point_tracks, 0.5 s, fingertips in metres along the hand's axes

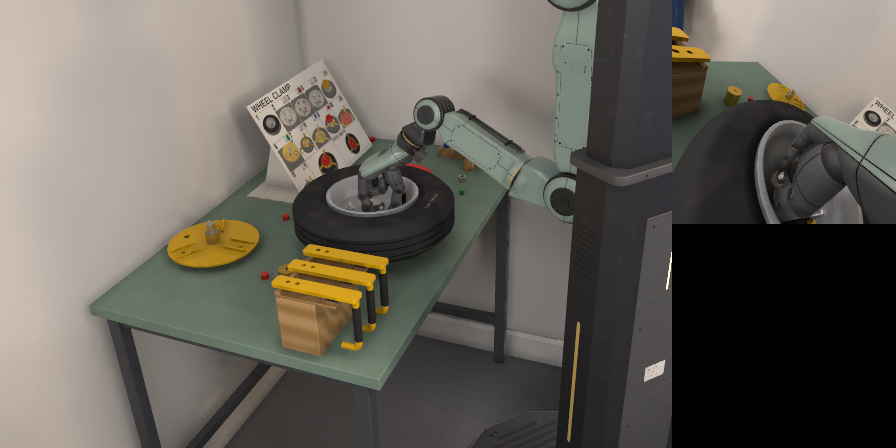R 103 -34 1737, 8 88 48, -95 -8 30, 12, tips 13 34 148, 22 76 150, 8 54 76, -14 51 68. Base. Camera 1647, -8 -88 -47
0: (377.3, 160.2, 1.680)
1: (386.9, 208.8, 1.732)
2: (373.4, 207.8, 1.741)
3 thumb: (0.013, 0.034, 0.148)
4 index: (0.022, 0.076, 0.150)
5 middle: (0.008, 0.054, 0.076)
6 ring: (-0.014, 0.051, 0.068)
base: (0.000, 0.000, 0.000)

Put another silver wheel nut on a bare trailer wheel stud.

0: (377.2, 158.3, 1.677)
1: (386.9, 207.0, 1.730)
2: (373.2, 206.0, 1.739)
3 thumb: (0.018, 0.034, 0.148)
4 index: (0.021, 0.077, 0.150)
5 middle: (0.008, 0.053, 0.086)
6 ring: (-0.014, 0.048, 0.079)
